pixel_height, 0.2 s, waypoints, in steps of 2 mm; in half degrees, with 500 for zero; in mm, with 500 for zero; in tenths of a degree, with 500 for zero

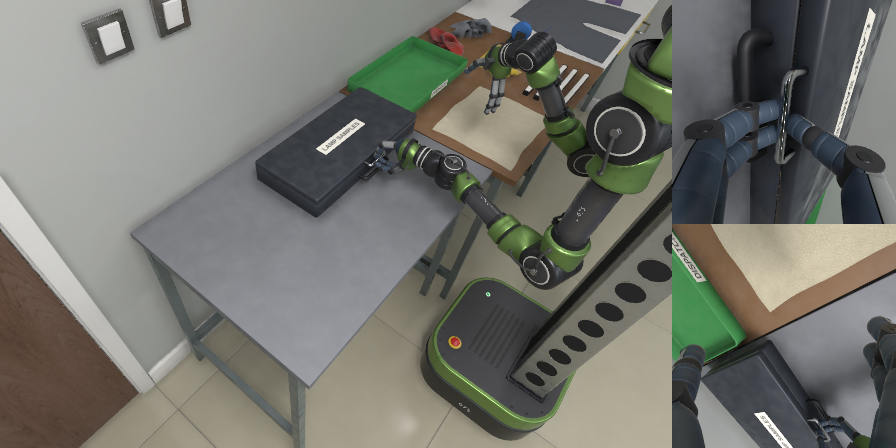R 470 739 1148, -12 95 28, 38 31 -87, 126, tips 0 -75 145, 12 74 146, -12 74 146. L 178 893 995, -63 62 48, -48 -79 38, 2, tips 0 9 145, 12 -10 146, -12 -10 146. Base. Camera 1761, 4 77 63, 100 -5 0

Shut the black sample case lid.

R479088511499498499499t500500500i500500500 L378158433499500498498t500500500i500501499m500500499 B500500500
